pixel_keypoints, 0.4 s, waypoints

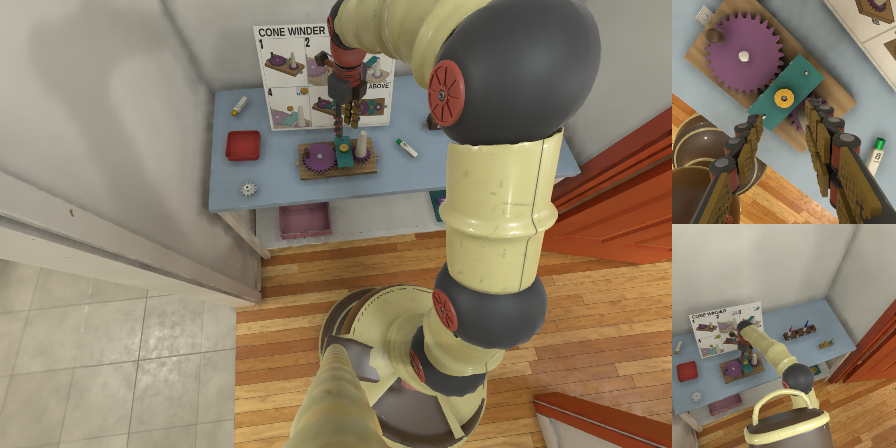R 26 -279 771, 0 36 93, 62 -73 28, 42. Camera 787, 0 -36 -93

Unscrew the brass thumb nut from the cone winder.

R509340615502390602512372597
